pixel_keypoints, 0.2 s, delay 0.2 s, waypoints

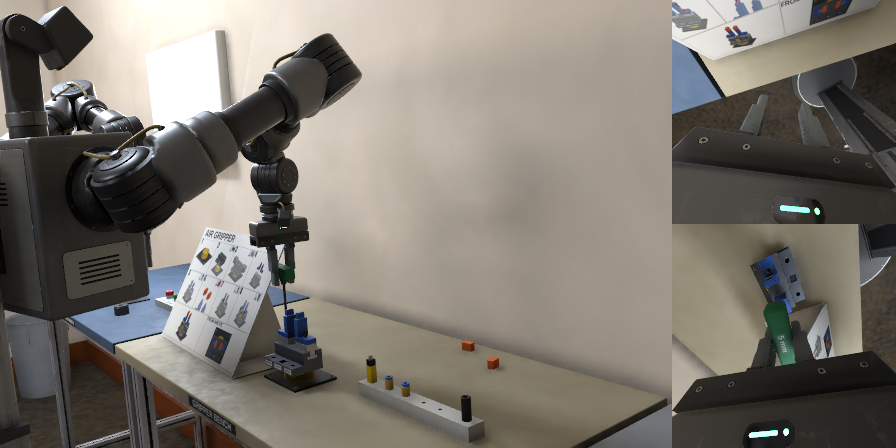R -108 110 1422, 7 99 14, -89 12 -44, 21. L -426 90 1559, 7 99 14, 9 13 -99, 44. Base. Camera 500, -7 -99 -14

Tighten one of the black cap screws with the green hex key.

R443493500452580490444580510 L304479500307562500312554500 B500500500
